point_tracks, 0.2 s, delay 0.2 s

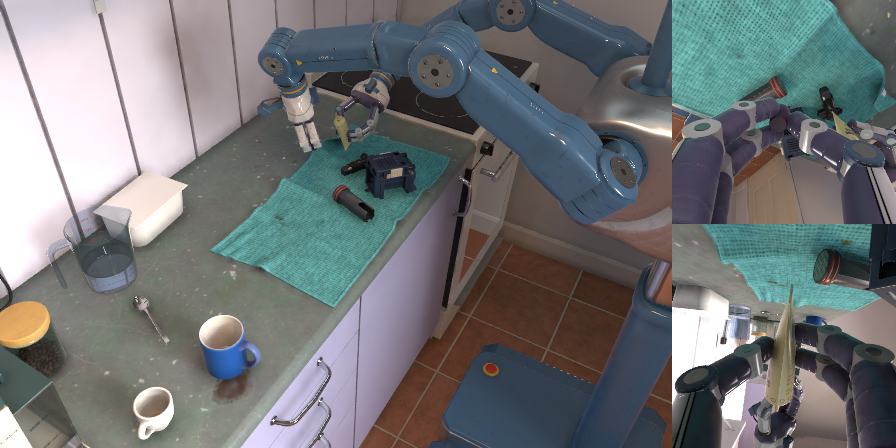R 24 -220 1470, -54 81 -24, 84 47 -28, 12, tips 0 -15 145, 12 15 145, -12 14 144. L -52 -182 1328, 21 57 79, -13 -79 60, 3, tips 0 10 145, 12 -12 147, -12 -8 146. Camera 1835, 1 -76 -65
0: (371.6, 92.5, 1.499)
1: (339.6, 127.8, 1.475)
2: (350.9, 133.6, 1.466)
3: (0.000, -0.015, 0.145)
4: (0.012, 0.015, 0.145)
5: (-0.012, 0.014, 0.144)
10: (296.3, 97.5, 1.233)
11: (310.1, 134.8, 1.335)
12: (311.2, 142.2, 1.321)
13: (0.000, 0.010, 0.145)
14: (0.012, -0.012, 0.147)
15: (-0.012, -0.008, 0.146)

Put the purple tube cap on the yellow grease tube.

0: (371.4, 92.5, 1.499)
1: (341.6, 128.9, 1.473)
2: (348.6, 132.5, 1.467)
3: (0.000, 0.006, 0.135)
4: (0.012, -0.001, 0.139)
5: (-0.012, -0.002, 0.137)
10: (310.7, 70.9, 1.248)
11: (324.3, 104.8, 1.355)
12: (327.8, 110.8, 1.345)
13: (0.000, 0.002, 0.142)
14: (0.012, -0.004, 0.144)
15: (-0.012, -0.002, 0.144)
